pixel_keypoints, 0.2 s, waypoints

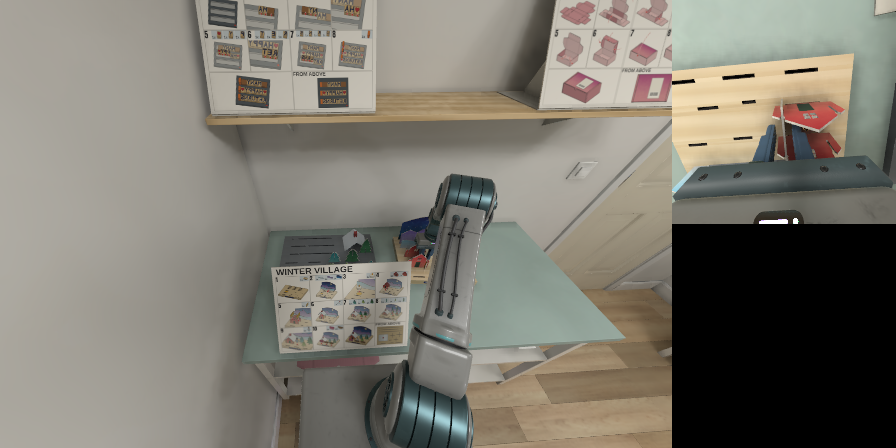R 373 138 946, 0 74 67, -100 -3 3, 22. Base. Head -3 43. Camera 810, 0 -73 -68

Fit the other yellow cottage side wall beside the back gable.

R595517500 B500500500
